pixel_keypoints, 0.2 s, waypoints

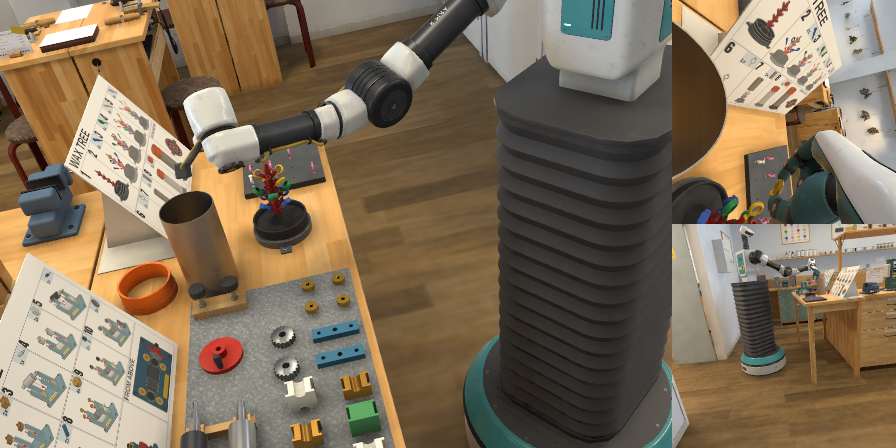R -198 -125 1241, 47 38 80, -75 -31 58, 7, tips 16 31 124, 16 64 125, 7 44 67, -10 42 60, -21 40 55. Base. Camera 1657, -16 -78 -60

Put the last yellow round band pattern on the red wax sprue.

R368385478411426484404423480t500503499i500497499m500500500r500500500l500500500 B500500500
